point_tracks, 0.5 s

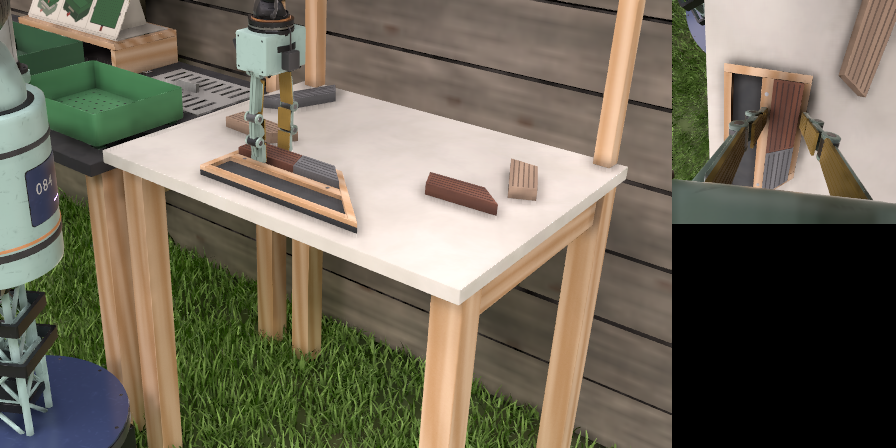R -131 -163 1829, -2 89 45, 63 -33 70, 66. Base. Camera 726, 2 -89 -45
0: (270.6, 87.0, 1.775)
1: (256.6, 149.2, 1.798)
2: (285.1, 137.8, 1.859)
base: (0.000, 0.000, 0.000)

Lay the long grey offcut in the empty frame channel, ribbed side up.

0: (272.9, 60.9, 1.785)
1: (254.5, 123.2, 1.807)
2: (292.2, 112.5, 1.869)
